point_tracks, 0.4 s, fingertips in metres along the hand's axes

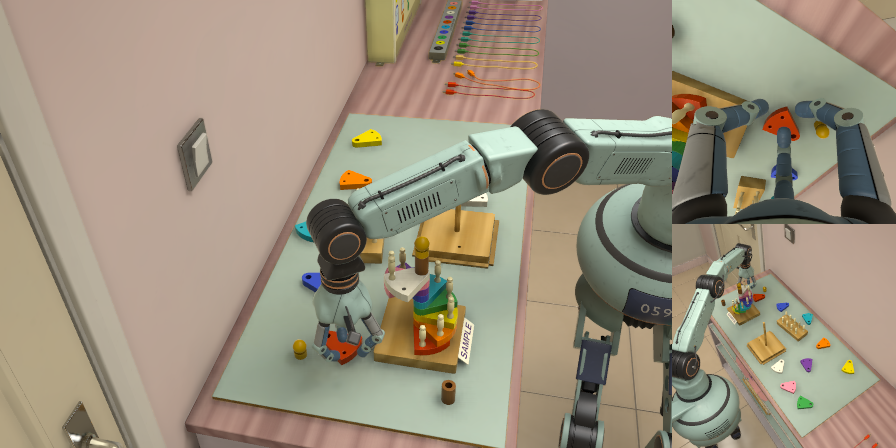R 16 207 1179, 6 78 62, -95 -15 29, 34, tips 0 -28 145, 20 12 144, -20 12 144. Base. Camera 978, -7 -78 -62
0: (340.4, 294.6, 1.105)
1: (359.9, 348.9, 1.171)
2: (329.6, 342.5, 1.187)
3 thumb: (0.000, -0.028, 0.145)
4 index: (0.020, 0.012, 0.144)
5 middle: (-0.020, 0.012, 0.144)
base: (0.000, 0.000, 0.000)

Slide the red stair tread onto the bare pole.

0: (343.3, 290.6, 1.157)
1: (363.8, 347.8, 1.214)
2: (331.5, 332.0, 1.248)
3 thumb: (0.000, -0.033, 0.147)
4 index: (0.028, 0.017, 0.147)
5 middle: (-0.028, 0.016, 0.147)
